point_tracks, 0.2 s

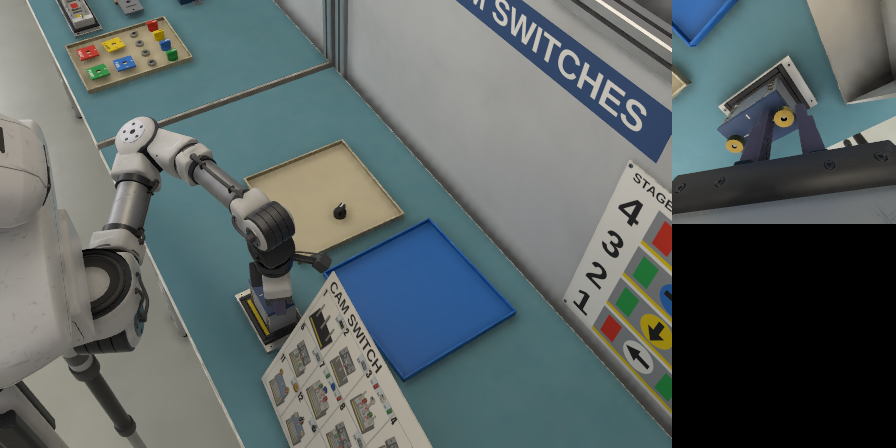R -106 145 1242, 0 63 77, 15 77 -63, 28. Base. Camera 1153, 0 -63 -77
0: (273.8, 262.7, 1.149)
1: (277.3, 289.6, 1.257)
2: (279.6, 311.0, 1.227)
base: (0.000, 0.000, 0.000)

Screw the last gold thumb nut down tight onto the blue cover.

0: (273.8, 262.6, 1.149)
1: (272.6, 291.0, 1.255)
2: (284.5, 309.5, 1.229)
